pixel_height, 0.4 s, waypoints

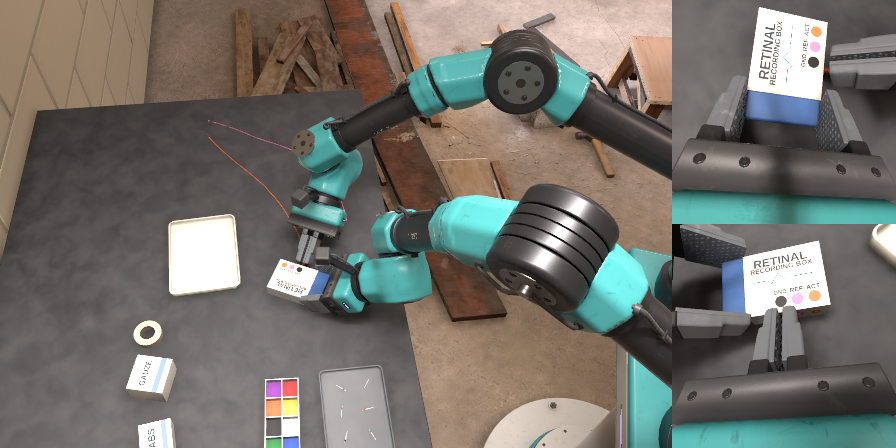R -46 1002 671, -30 52 -80, -94 0 35, 3. L -21 1003 607, -75 61 27, 34 0 94, 65. Camera 1029, 1 80 60, 100 -1 0

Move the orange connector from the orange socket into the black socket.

R303259027500500500497 L318284026500502500490
